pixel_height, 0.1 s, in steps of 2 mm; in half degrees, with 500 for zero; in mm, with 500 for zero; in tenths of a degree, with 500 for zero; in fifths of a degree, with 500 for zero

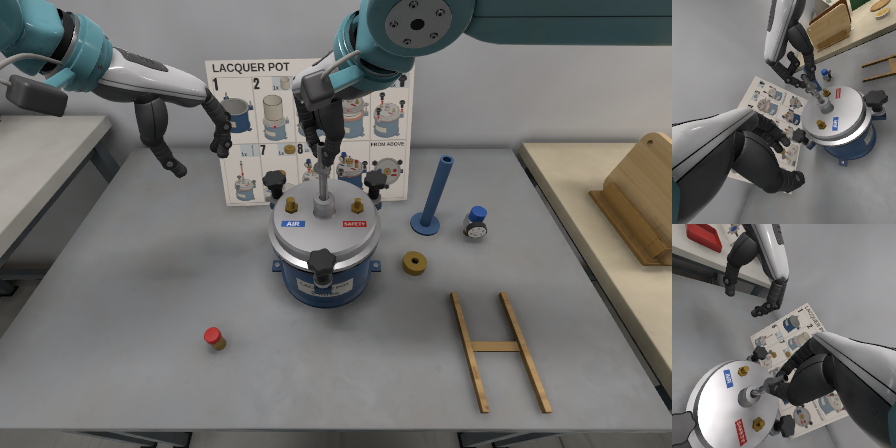R -17 245 327, 0 100 0, -57 0 82, 0, tips 15 37 124, 16 58 125, 7 45 63. L -177 248 322, 0 100 0, -70 0 -72, 42, tips 15 -18 125, 21 -75 125, 4 -75 125. Base. Head 0 50. Camera 1281, 0 77 64, 100 0 0

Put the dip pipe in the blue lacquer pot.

R323167505t501514495i502485494m500500500 L198156516t500500500i500499500m500500500 B500500500
